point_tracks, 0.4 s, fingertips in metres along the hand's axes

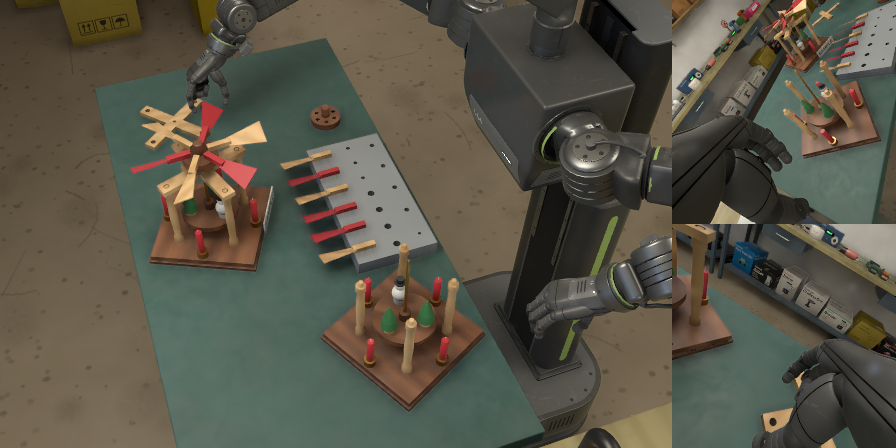R -269 -254 1726, 11 81 58, -94 28 -21, 37, tips 13 6 105, 13 73 105, 5 36 63, -8 34 56, -18 32 50. L 320 140 1157, 1 66 75, 96 20 -19, 36, tips 12 -15 104, 18 -63 105, 3 -64 105, -10 -64 102, -23 -66 92. Base. Camera 1233, -1 -66 -75
0: (196.6, 51.1, 1.656)
1: (221.3, 100.2, 1.732)
2: (195.5, 106.8, 1.720)
3 thumb: (0.013, 0.006, 0.105)
4 index: (0.013, 0.073, 0.105)
5 middle: (0.005, 0.036, 0.063)
6 ring: (-0.008, 0.034, 0.056)
7 little: (-0.018, 0.032, 0.050)
10: (577.0, 269.8, 1.066)
11: (579.0, 325.8, 1.151)
12: (539.3, 317.0, 1.162)
13 thumb: (0.012, -0.015, 0.104)
14 index: (0.018, -0.063, 0.105)
15 middle: (0.003, -0.064, 0.105)
16 ring: (-0.010, -0.064, 0.102)
17 little: (-0.023, -0.066, 0.092)
base: (0.000, 0.000, 0.000)

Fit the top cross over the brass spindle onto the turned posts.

0: (165.4, 58.8, 1.720)
1: (188.7, 105.2, 1.800)
2: (163.3, 110.1, 1.790)
3 thumb: (0.013, 0.005, 0.105)
5 middle: (0.005, 0.036, 0.062)
7 little: (-0.018, 0.033, 0.050)
10: (576.8, 270.0, 1.066)
11: (578.9, 325.8, 1.151)
12: (539.2, 317.0, 1.162)
16 ring: (-0.010, -0.065, 0.102)
